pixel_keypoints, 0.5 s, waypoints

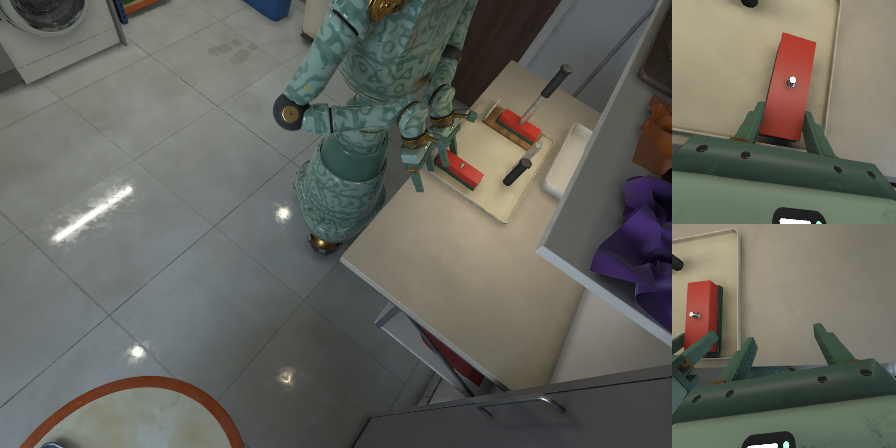R 254 -132 1053, 35 68 64, -48 72 -51, 80. L 363 -210 1180, 33 76 57, -59 63 -50, 50. Base. Camera 1742, 18 -48 -86

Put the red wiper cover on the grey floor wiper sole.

R579378500 L606349500608408502616393498 B500500500
